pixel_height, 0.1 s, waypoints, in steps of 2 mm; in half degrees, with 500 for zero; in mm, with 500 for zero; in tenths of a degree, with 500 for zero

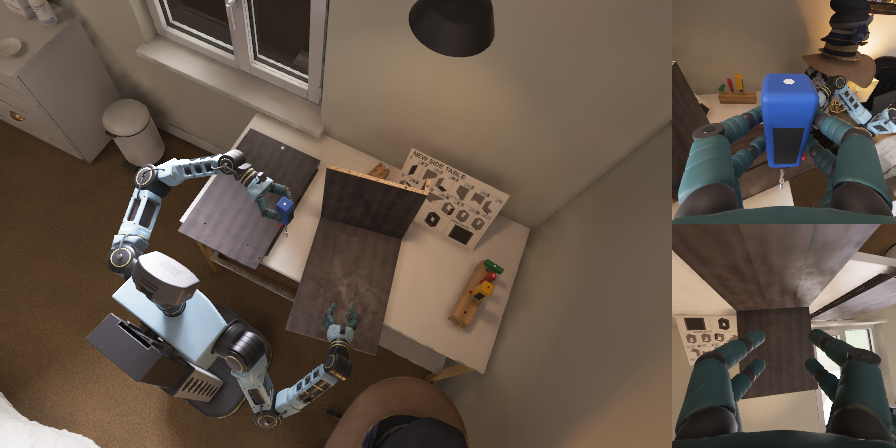R 142 1497 328, 10 50 86, -98 -8 17, 45, tips 18 -28 131, 19 34 132, -19 32 131, -19 -30 131. L -59 1250 591, 76 27 -59, -61 -4 -79, 34, tips 18 27 131, 19 -23 129, -19 -24 129, -19 27 132. Base. Camera 2448, 7 91 40, 100 -8 0

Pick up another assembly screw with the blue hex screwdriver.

R329296470513470501478t500509500i500486500m500490500r500509500 L284210600500499499486t500458479i501551455m501551456r501444458 B499500500
